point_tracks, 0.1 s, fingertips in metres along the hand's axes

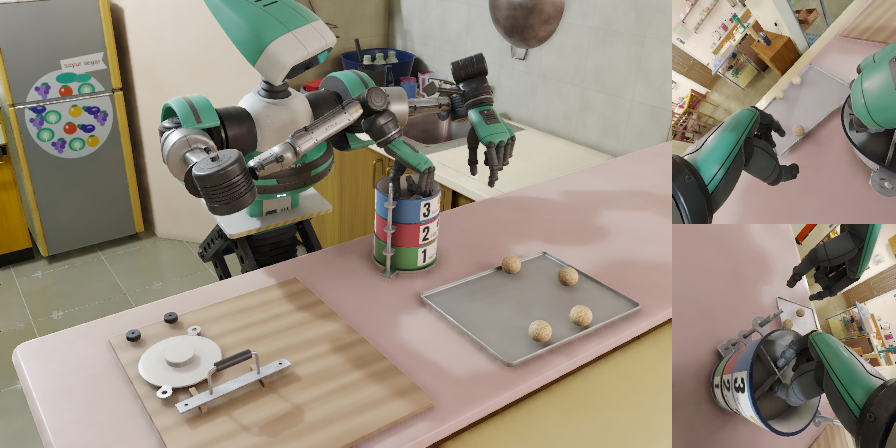R 154 -44 1345, -8 95 30, 99 12 -12, 13, tips 15 25 124, 21 62 124, 6 43 74, -10 40 66, -22 39 60. L 302 -100 1349, 1 89 46, -38 -42 83, 31, tips 14 -15 124, 15 -79 125, 6 -44 74, -10 -40 66, -22 -39 59. Base. Camera 701, -1 -89 -45
0: (416.7, 144.0, 1.309)
1: (401.9, 200.7, 1.347)
2: (417.8, 202.6, 1.343)
3 thumb: (0.015, 0.025, 0.124)
4 index: (0.021, 0.062, 0.124)
5 middle: (0.006, 0.043, 0.074)
6 ring: (-0.010, 0.040, 0.066)
7 little: (-0.022, 0.039, 0.060)
10: (487.3, 118.3, 1.294)
11: (474.7, 170.0, 1.370)
12: (488.7, 178.9, 1.328)
13 thumb: (0.014, -0.015, 0.124)
14 index: (0.015, -0.079, 0.125)
15 middle: (0.006, -0.044, 0.074)
16 ring: (-0.010, -0.040, 0.066)
17 little: (-0.022, -0.039, 0.059)
base: (0.000, 0.000, 0.000)

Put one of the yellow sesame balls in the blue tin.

0: (416.9, 130.4, 1.295)
1: (401.8, 188.1, 1.333)
2: (418.2, 189.9, 1.330)
3 thumb: (0.015, 0.026, 0.125)
4 index: (0.018, 0.065, 0.125)
5 middle: (0.006, 0.043, 0.075)
7 little: (-0.021, 0.039, 0.060)
10: (487.9, 118.5, 1.294)
11: (475.2, 170.2, 1.370)
12: (489.4, 179.3, 1.327)
13 thumb: (0.015, -0.015, 0.124)
14 index: (0.015, -0.078, 0.125)
17 little: (-0.021, -0.039, 0.059)
